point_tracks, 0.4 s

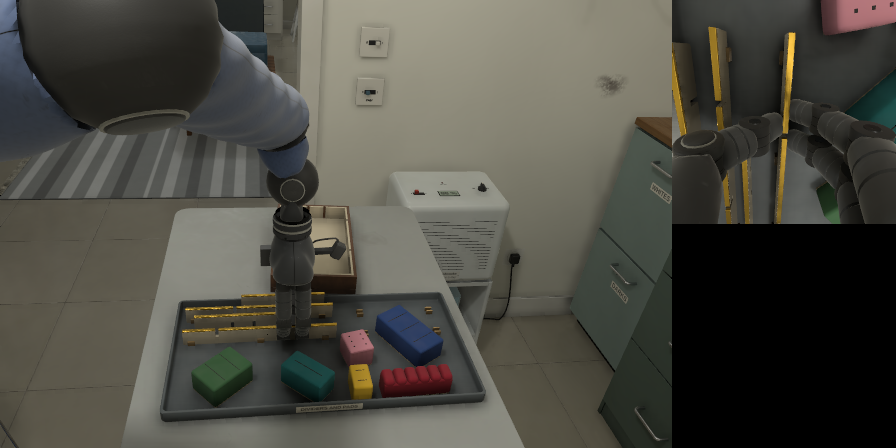R -75 170 931, -4 89 46, 13 46 -88, 0, tips 0 -10 176, 15 11 177, -15 11 178. Base. Camera 677, 6 -85 -53
0: (291.1, 263.1, 0.876)
1: (290.3, 320.2, 0.940)
2: (291.0, 327.5, 0.923)
3: (0.000, -0.010, 0.176)
4: (0.015, 0.011, 0.177)
5: (-0.015, 0.011, 0.178)
base: (0.000, 0.000, 0.000)

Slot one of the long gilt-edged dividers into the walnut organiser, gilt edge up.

0: (293.6, 249.7, 0.865)
1: (290.8, 308.4, 0.928)
2: (291.6, 315.6, 0.911)
3: (0.000, 0.017, 0.161)
4: (0.015, -0.011, 0.167)
5: (-0.015, -0.011, 0.167)
